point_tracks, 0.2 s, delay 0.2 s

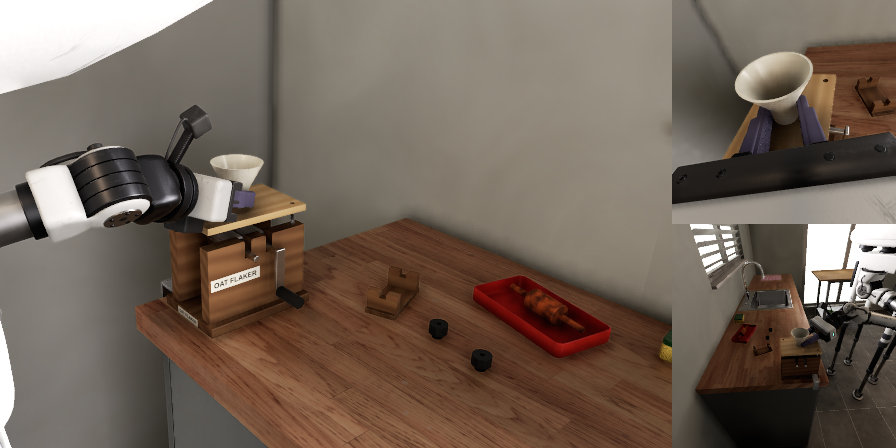R -132 -36 832, 39 0 92, 90 21 -38, 29. Base. Camera 1261, 5 -92 -38
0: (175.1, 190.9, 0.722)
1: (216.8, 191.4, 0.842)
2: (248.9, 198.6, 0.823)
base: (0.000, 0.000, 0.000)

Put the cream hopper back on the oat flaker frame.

0: (175.1, 194.4, 0.722)
1: (226.5, 195.7, 0.836)
2: (239.5, 198.6, 0.828)
